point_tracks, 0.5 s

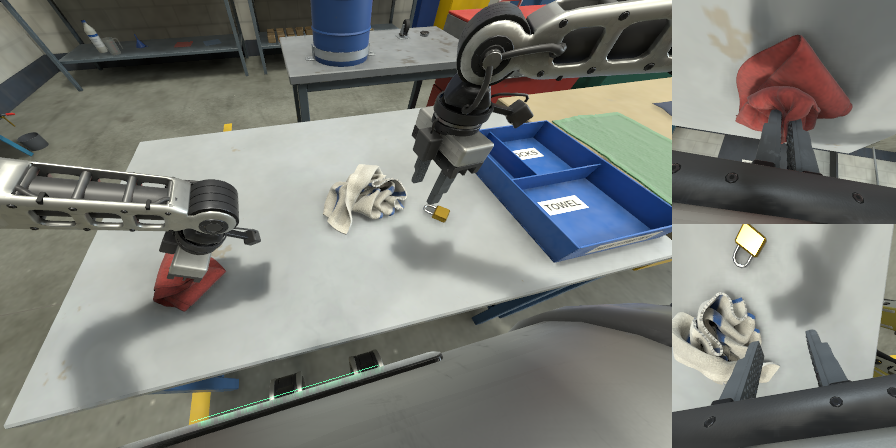R 165 -68 409, 0 58 81, 30 77 -56, 46. L -297 85 436, -61 52 59, 12 80 -58, 8. Base. Head -14 54. Camera 453, 0 -59 -81
0: (453.5, 123.5, 0.312)
1: (416.3, 173.9, 0.427)
2: (435.1, 198.4, 0.391)
10: (197.9, 237.0, 0.365)
11: (180.5, 273.5, 0.428)
12: (184.5, 260.4, 0.444)
base: (0.000, 0.000, 0.000)
head: (-0.245, 0.942)

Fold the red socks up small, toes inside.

0: (453.8, 123.4, 0.311)
1: (416.5, 173.8, 0.427)
2: (435.3, 198.4, 0.390)
10: (214.2, 237.9, 0.372)
11: (192.6, 283.7, 0.424)
12: (200.7, 252.2, 0.463)
